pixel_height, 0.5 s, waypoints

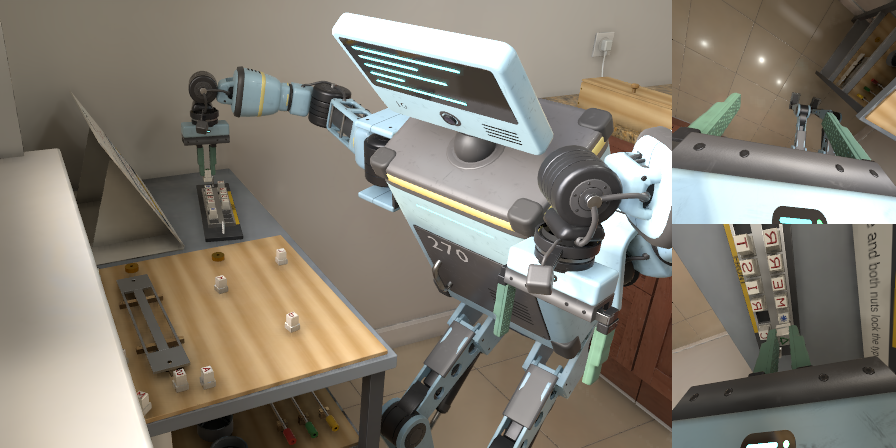R -303 616 1575, 1 100 -5, -94 -1 -33, 15. L 264 467 653, 0 100 0, -68 0 74, 110. Base. Camera 697, 1 43 90, 100 -3 0

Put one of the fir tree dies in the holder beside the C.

R206176056500509500485 L544347229500500500500 B500500500
